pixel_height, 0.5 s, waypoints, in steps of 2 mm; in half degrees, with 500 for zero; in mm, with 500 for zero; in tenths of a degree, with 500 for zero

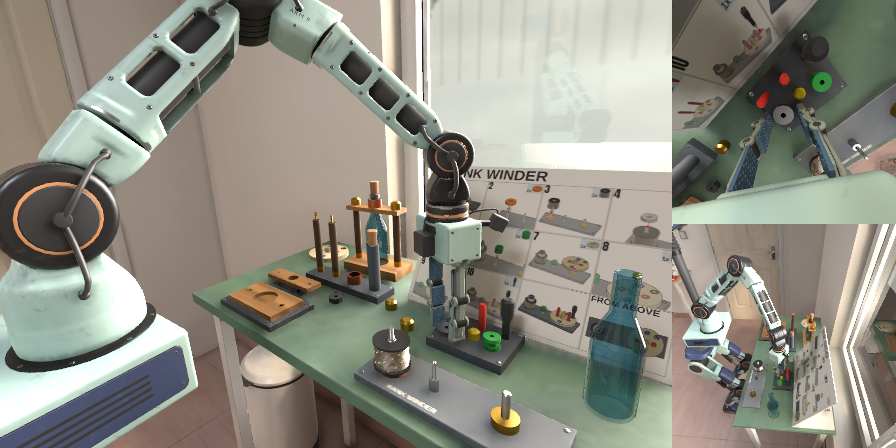R 163 339 554, 1 100 1, 28 0 -96, 44. Base. Camera 1157, -2 27 96, 100 8 0

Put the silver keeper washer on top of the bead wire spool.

R446319409499501500484 B501501500
